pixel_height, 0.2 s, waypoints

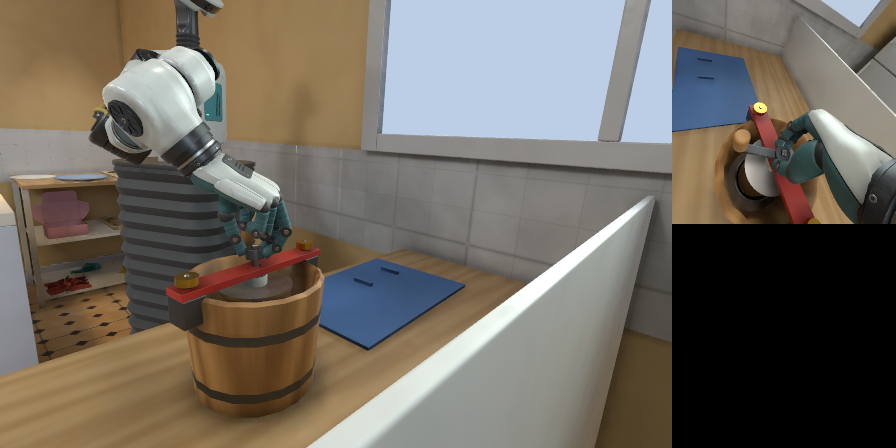R -108 157 505, 1 98 20, 99 -4 12, 17, tips 14 29 124, 24 59 125, 6 63 125, -10 43 56, -22 42 51. Base. Camera 366, 1 23 97, 100 -4 0

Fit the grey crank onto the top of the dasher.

R254241215500500500507t500496500i500505500m500505500r500499500l501500500 B500500500
